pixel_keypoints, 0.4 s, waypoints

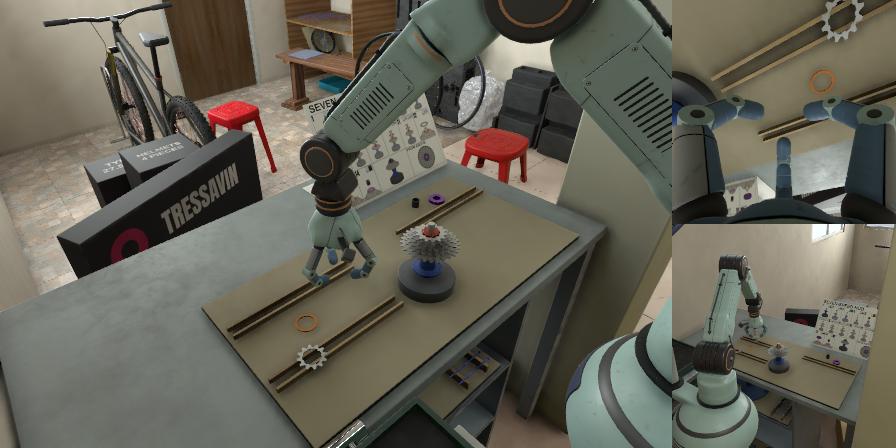R 3 93 828, 4 81 58, -96 -12 25, 48, tips 0 -32 133, 28 15 132, -27 16 132. Base. Camera 1490, -4 -81 -58

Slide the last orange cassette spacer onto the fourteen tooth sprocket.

R464560529485640518452622533t500500500i500500500m499500500
